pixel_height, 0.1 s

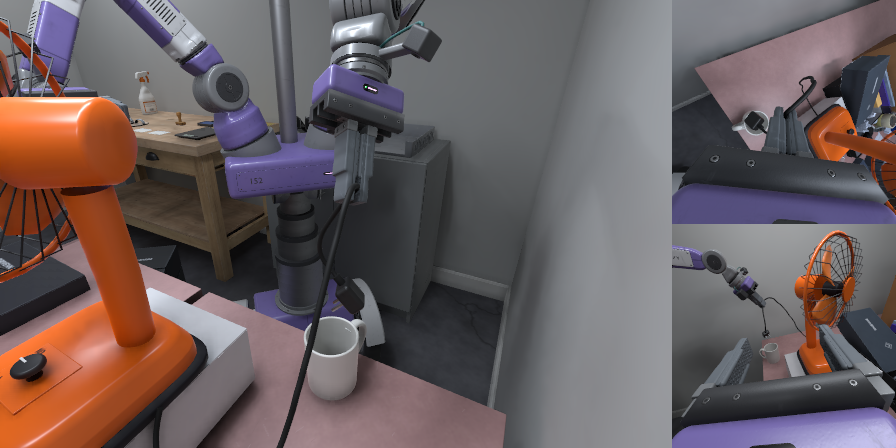R -375 83 525, 77 7 -63, -63 -5 -77, 94. L 15 137 345, -9 82 -56, -88 -33 -34, 5. Camera 463, 0 45 89, 100 1 0

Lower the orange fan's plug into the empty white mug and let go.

R084115380 L350190327500500500496
